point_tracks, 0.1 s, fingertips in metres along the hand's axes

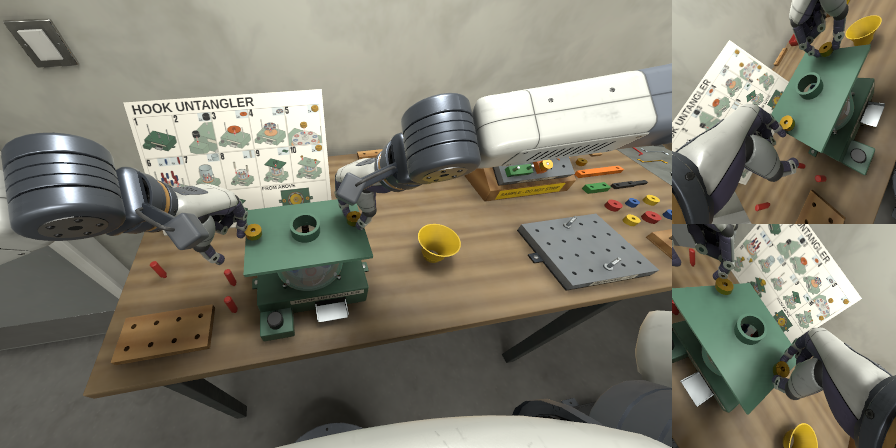R 33 -12 475, 0 66 75, -59 -60 54, 10, tips 16 31 124, 16 67 124, 7 45 63, -10 42 56, -22 41 51. L -171 32 435, 0 66 75, -42 68 -60, 24, tips 15 -19 124, 14 -74 126, 7 -44 74, -10 -40 66, -22 -39 60. Base. Head -10 49. Camera 523, 0 -66 -75
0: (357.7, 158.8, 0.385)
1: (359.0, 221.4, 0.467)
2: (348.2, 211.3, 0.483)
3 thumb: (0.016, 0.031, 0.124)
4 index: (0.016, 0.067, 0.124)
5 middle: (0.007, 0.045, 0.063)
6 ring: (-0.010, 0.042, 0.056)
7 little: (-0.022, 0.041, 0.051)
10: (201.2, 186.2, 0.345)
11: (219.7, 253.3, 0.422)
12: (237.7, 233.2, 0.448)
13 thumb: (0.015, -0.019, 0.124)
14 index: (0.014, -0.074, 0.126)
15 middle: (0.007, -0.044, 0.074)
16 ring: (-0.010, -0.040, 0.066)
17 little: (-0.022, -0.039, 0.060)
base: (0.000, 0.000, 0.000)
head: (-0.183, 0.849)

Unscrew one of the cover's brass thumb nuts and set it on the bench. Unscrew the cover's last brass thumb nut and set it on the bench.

0: (357.7, 158.1, 0.387)
1: (357.0, 218.8, 0.471)
2: (349.8, 212.1, 0.482)
3 thumb: (0.017, 0.046, 0.120)
4 index: (0.017, 0.059, 0.122)
6 ring: (-0.010, 0.043, 0.056)
7 little: (-0.022, 0.042, 0.050)
10: (210.2, 192.3, 0.339)
11: (227.3, 259.2, 0.416)
12: (244.9, 239.0, 0.442)
14 index: (0.015, -0.071, 0.126)
17 little: (-0.021, -0.039, 0.060)
head: (-0.185, 0.849)
